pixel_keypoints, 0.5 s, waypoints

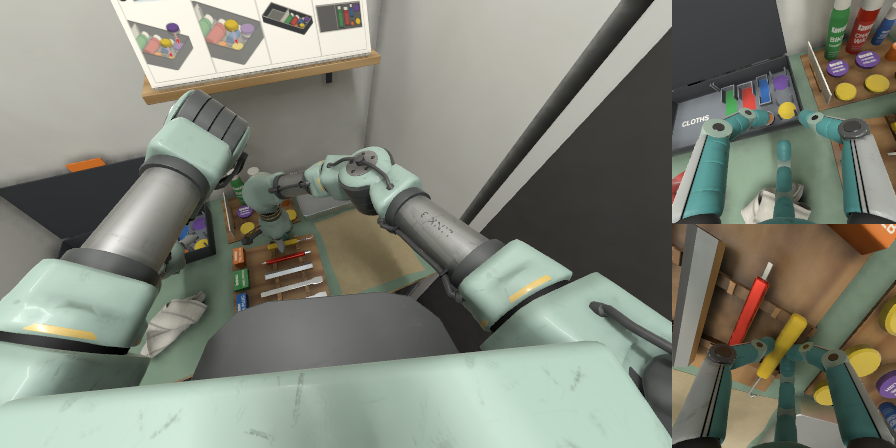R -173 57 745, 0 57 82, -28 -79 55, 10, tips 0 -20 146, 5 8 143, -5 8 142. L -402 51 594, -27 -22 94, 85 -52 12, 39, tips 0 28 147, 24 -14 146, -24 -14 146. Base. Head -5 55. Camera 1478, 0 -57 -82

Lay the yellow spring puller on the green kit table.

R436488480446529479444513486t500527485i478483480m521483481 Lt500500500i500500500m500500500 B500500500
